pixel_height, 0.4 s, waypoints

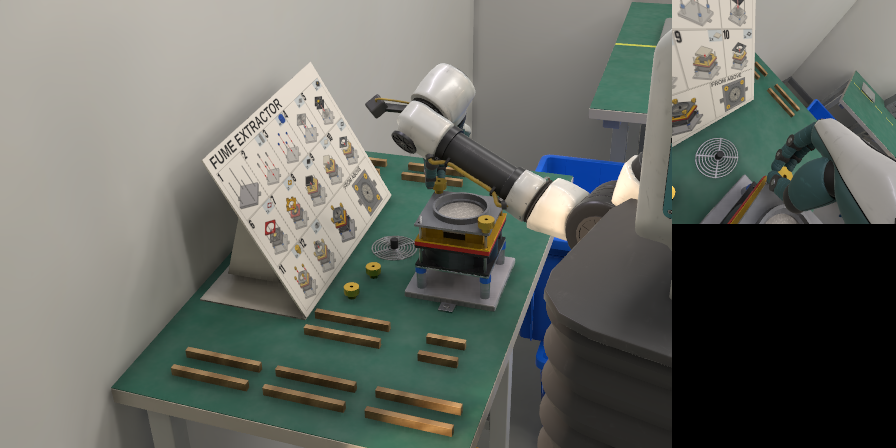R 120 739 1397, -1 100 0, 11 0 99, 4, tips 23 39 122, 24 54 123, 5 63 125, -10 43 56, -22 42 51. Base. Camera 893, -3 50 86, 100 6 0

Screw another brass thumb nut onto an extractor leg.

R437178155499510499496t496520492i498490497m501485495r500499500l501500500 B500500499
